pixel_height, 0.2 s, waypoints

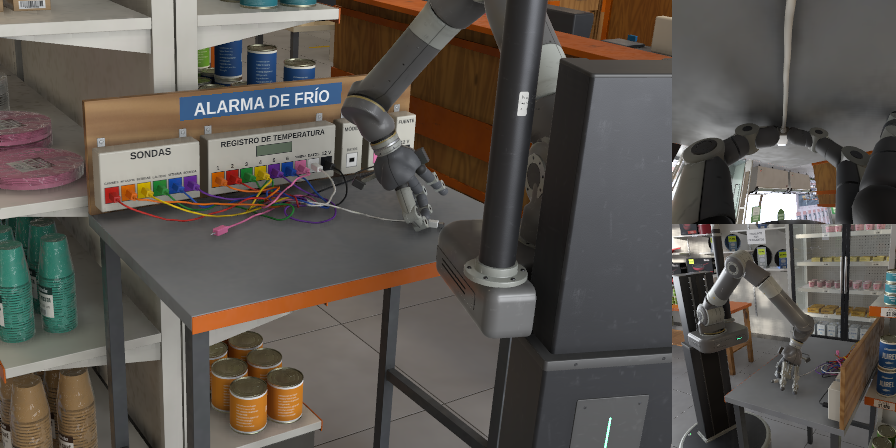R 217 680 1777, 49 87 -6, 21 -5 98, 8, tips 0 -18 157, 30 126 155, 0 14 159, -30 126 156. Camera 687, 2 36 93, 100 -4 0

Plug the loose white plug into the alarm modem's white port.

R425220011498500500492t500521487i500495505m500467476r500500500
